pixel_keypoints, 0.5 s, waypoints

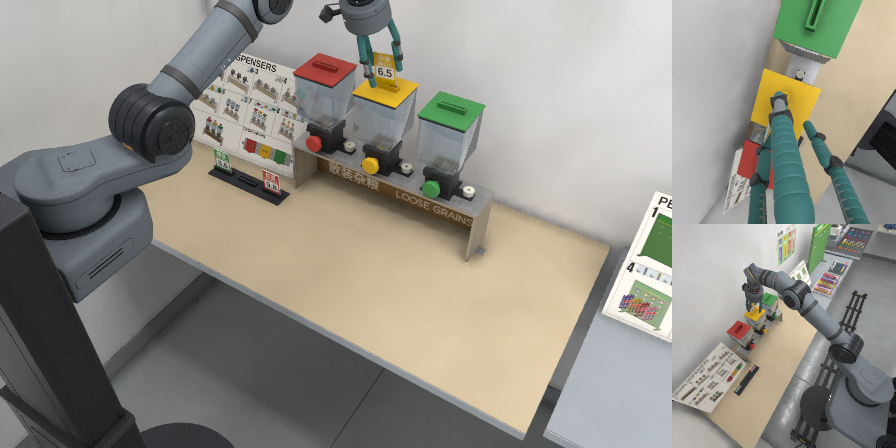R 102 -352 1412, 25 54 80, 48 65 -58, 66. Base. Camera 1164, -1 -72 -69

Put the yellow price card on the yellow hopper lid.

R539214500537260500555289507
